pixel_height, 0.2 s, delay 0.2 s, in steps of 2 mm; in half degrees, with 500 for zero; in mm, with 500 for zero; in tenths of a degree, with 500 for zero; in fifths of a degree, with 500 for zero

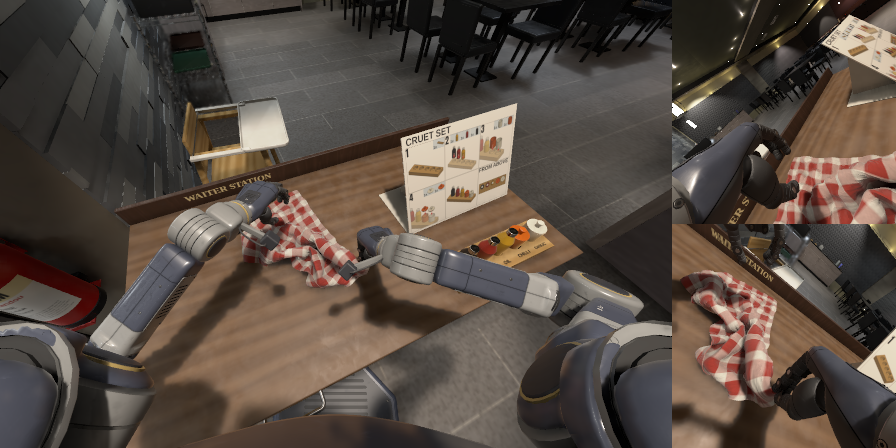R 75 545 280, 0 100 0, -30 0 95, 0, tips 14 39 124, 24 47 125, 6 48 124, -10 43 56, -22 42 51. L -145 476 384, 13 92 37, -31 39 -86, 38, tips 15 -20 124, 24 -73 125, 6 -73 125, -10 -40 66, -21 -39 60. Base. Head 0 54. Camera 1452, 0 81 58, 100 0 0

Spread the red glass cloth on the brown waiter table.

R362258454500499500500t504531485i494486493m499487492r500500500l500500500 L277209488500500500501t500500500i500500500m500500500r500500499l500500500 B501497492
